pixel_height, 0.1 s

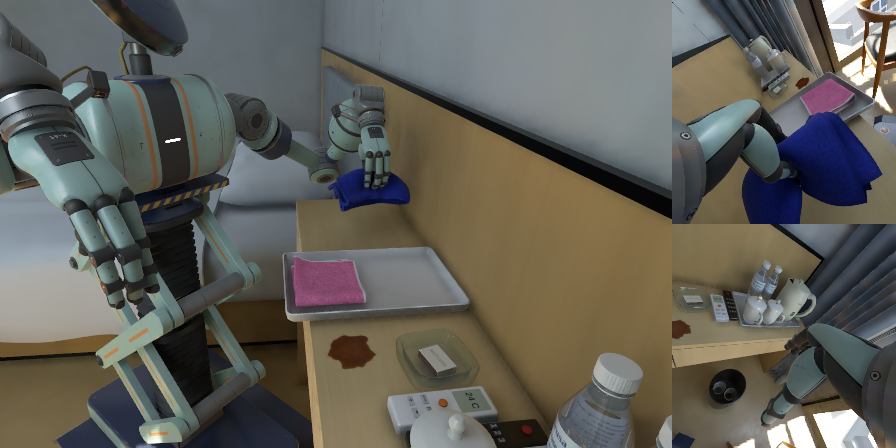R -218 221 366, 0 100 0, 79 0 -61, 96, tips 15 -12 123, 21 106 124, 4 106 125, -13 107 122. L 91 334 949, 2 100 -7, -18 7 98, 17, tips 13 -15 124, 21 -46 124, 3 -48 126, -13 -49 122. Camera 489, 1 42 91, 100 -3 0

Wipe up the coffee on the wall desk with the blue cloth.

R112262268500500500500 L372191154499493500485t506450481i496524486m503514491r501502499
